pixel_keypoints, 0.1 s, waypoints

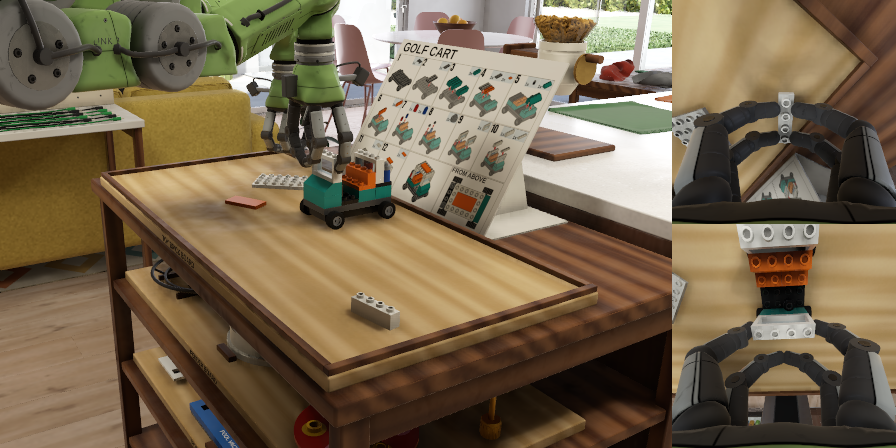R -30 -97 1126, 1 94 35, 52 29 -80, 56, tips 18 -36 146, 18 36 146, -18 4 139, -18 -6 139. L -95 -144 1473, -1 94 33, 45 -30 84, 10, tips 18 14 131, 18 -12 130, -18 -12 131, -18 14 131. Base. Camera 404, 1 -94 -34

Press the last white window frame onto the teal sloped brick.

R478301503469410497489424507t501536488i501449477m500483491r500518490 L452303501456391498450395503t500490494i500516489m500516490r500486492 B500500500
